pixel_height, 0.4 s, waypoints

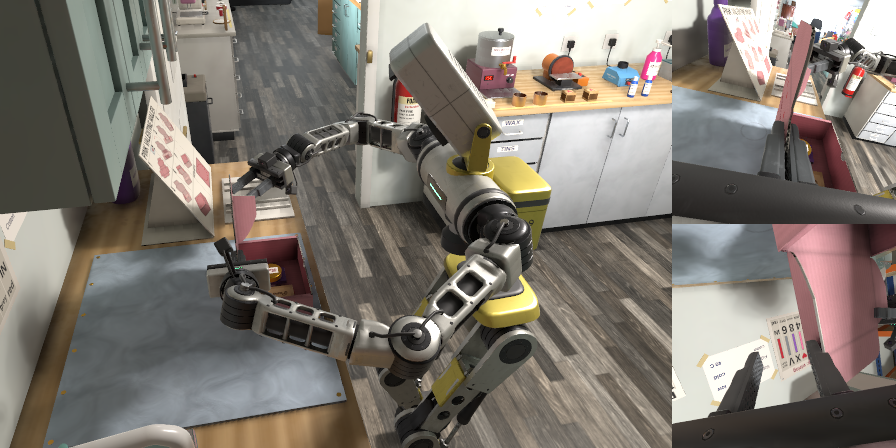R -220 658 1148, -63 21 -75, 77 0 -64, 48. L -194 658 885, -19 21 96, 98 -1 20, 2. Base. Camera 842, 0 55 84, 100 -1 0

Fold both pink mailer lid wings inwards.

R242194184500472499502 L237255183500500501498 B500500500
